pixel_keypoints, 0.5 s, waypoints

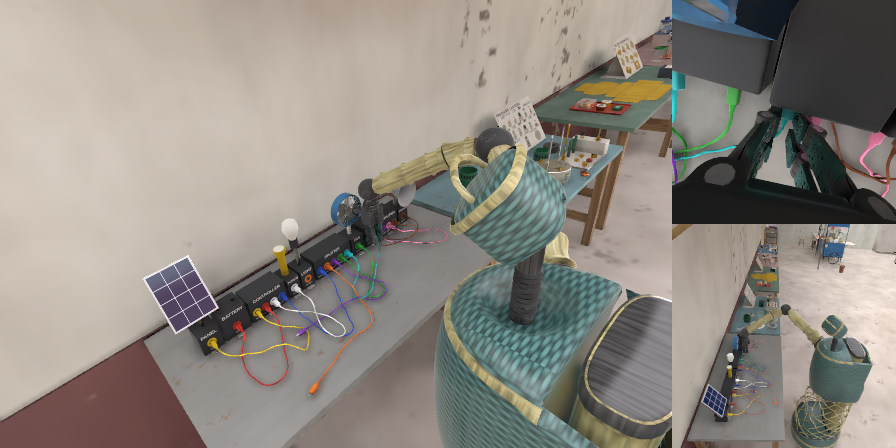R 164 60 1614, 15 84 52, 74 -45 50, 17. Base. Camera 976, -14 -84 -52

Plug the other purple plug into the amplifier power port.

R536480495534522493542514497 B500500500
